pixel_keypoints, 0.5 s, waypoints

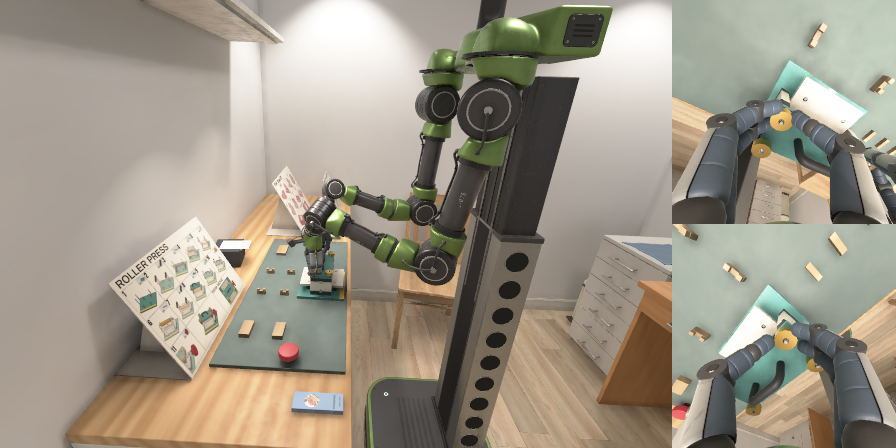R -69 101 1210, -4 93 37, 72 -23 66, 21, tips 0 -19 143, 12 16 146, -12 22 147. L -80 154 1083, -3 93 36, -38 -35 86, 11, tips 0 15 144, 12 -10 144, -12 -17 146. Base. Camera 1510, 3 -93 -37

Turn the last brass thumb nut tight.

R481494499477540502484536496t500500500i500493497m500500500 L477518500477565497476569505t500476488i500511495m500522490
